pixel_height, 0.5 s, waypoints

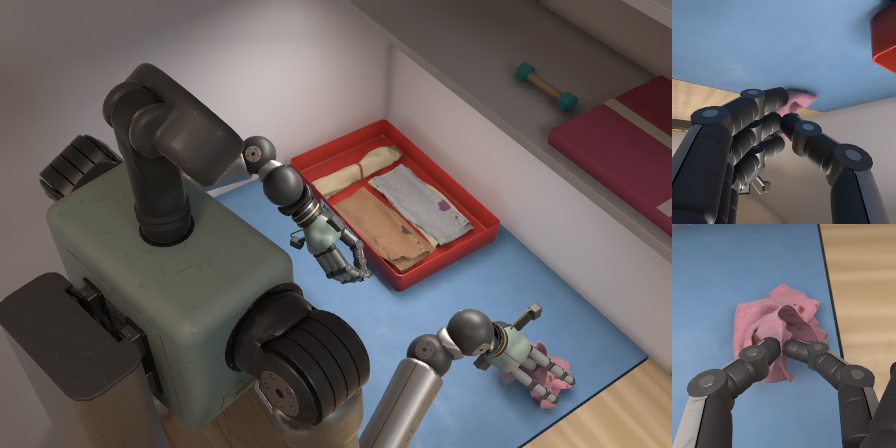R 363 1213 816, 59 74 32, 52 -5 -85, 1, tips 0 -11 145, 23 94 136, 0 7 143, -23 95 135. L 53 1190 995, 65 68 -35, 48 0 88, 0, tips 0 6 145, 23 -6 146, 0 -9 147, -23 -5 146. Base. Camera 1349, 0 73 69, 100 -1 0

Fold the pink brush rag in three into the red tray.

R531323186503469470499t500503499i500500500m500493497r500500500 L358271159500500500500t500497499i500500500m500503499r500499500
